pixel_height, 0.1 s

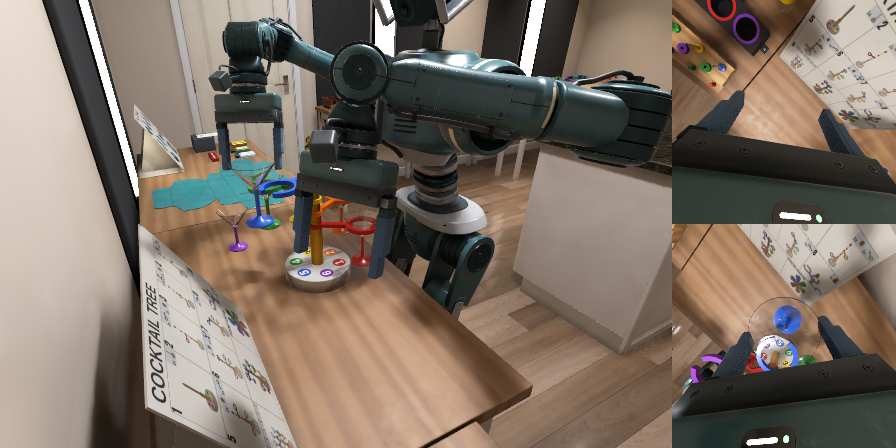R -160 213 669, -1 96 -26, -100 1 7, 86. L -6 245 397, -14 96 -22, -83 0 55, 100. Base. Camera 566, -1 46 89, 100 2 0

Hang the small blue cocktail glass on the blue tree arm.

R255161353500500501495 L335253321
